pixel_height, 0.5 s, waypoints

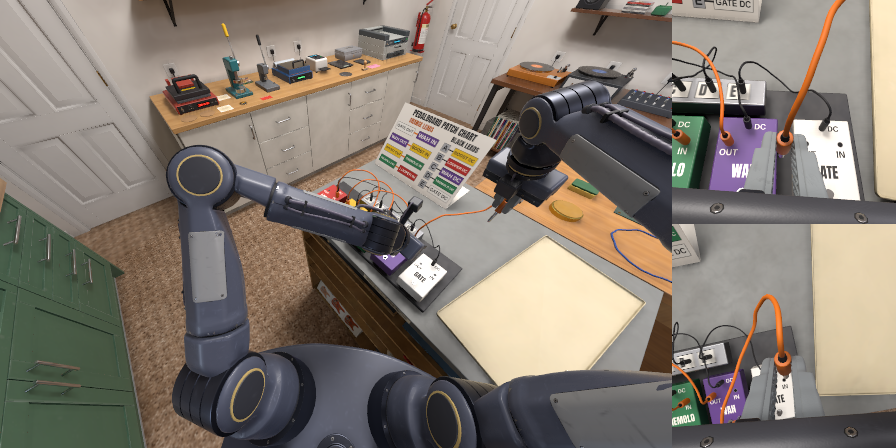R 369 352 351, 27 95 17, 54 -1 -84, 12. L 210 505 365, 57 70 43, 61 0 -79, 13. Base. Camera 688, 0 77 64, 100 0 0

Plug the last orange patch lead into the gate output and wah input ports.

R491207312502503497488 L407240127500500500488 B500500500
